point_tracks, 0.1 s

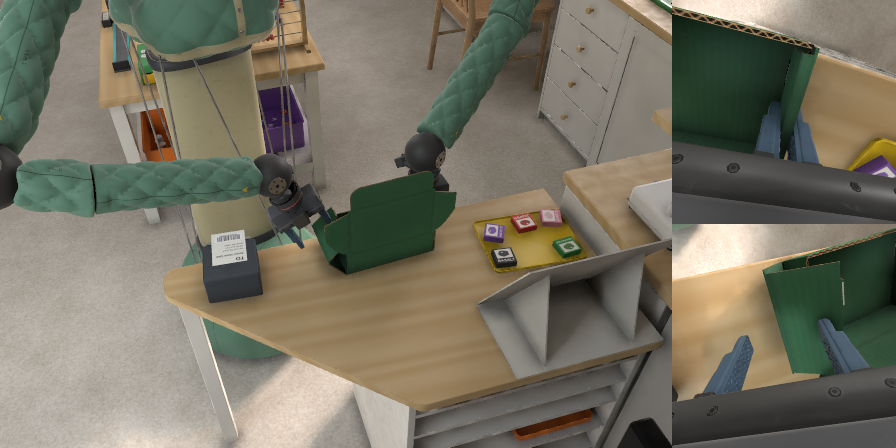R -47 22 1410, 41 57 71, 86 -50 -9, 70. L 203 -3 1493, 5 73 69, 95 -25 19, 9. Camera 1068, -5 -72 -69
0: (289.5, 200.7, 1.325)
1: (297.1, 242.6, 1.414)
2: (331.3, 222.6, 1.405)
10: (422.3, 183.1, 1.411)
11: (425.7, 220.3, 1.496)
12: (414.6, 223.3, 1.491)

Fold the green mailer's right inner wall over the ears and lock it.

0: (303.8, 197.8, 1.332)
1: (308.7, 240.2, 1.420)
2: (343.4, 221.0, 1.414)
10: (421.8, 184.5, 1.414)
11: (423.1, 222.0, 1.499)
12: (415.4, 224.0, 1.495)
